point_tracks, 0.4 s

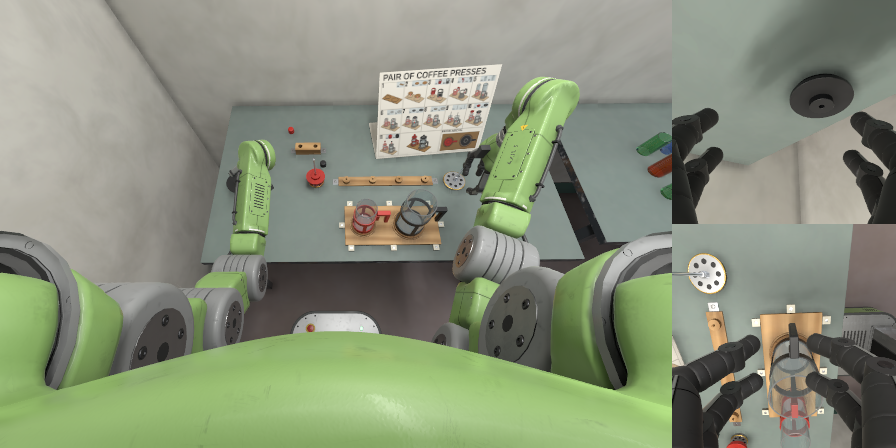R 374 -116 701, -1 40 92, 0 92 -40, 37, tips 18 -26 146, 18 27 146, -18 27 146, -18 -27 146. L -288 -187 899, -35 -6 94, -79 56 -25, 108, tips 18 62 147, 18 -62 147, -18 -62 147, -18 62 147. Base. Head 0 66. Camera 856, 0 -40 -91
0: (500.3, 150.4, 0.592)
1: (471.9, 170.9, 0.713)
2: (476.5, 188.9, 0.690)
3: (0.018, -0.026, 0.146)
4: (0.018, 0.027, 0.146)
5: (-0.018, 0.027, 0.146)
6: (-0.018, -0.027, 0.146)
10: (253.1, 163.5, 0.787)
11: (234.8, 178.3, 0.883)
12: (267.2, 159.5, 0.916)
13: (0.018, 0.062, 0.147)
14: (0.018, -0.062, 0.147)
15: (-0.018, -0.062, 0.147)
16: (-0.018, 0.062, 0.147)
base: (0.000, 0.000, 0.000)
head: (0.000, 1.152)

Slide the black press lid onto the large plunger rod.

0: (500.3, 150.3, 0.592)
1: (472.0, 170.9, 0.713)
2: (476.5, 188.9, 0.690)
5: (-0.018, 0.027, 0.147)
10: (236.0, 168.6, 0.823)
11: (218.7, 184.8, 0.914)
12: (248.0, 163.6, 0.952)
head: (0.001, 1.150)
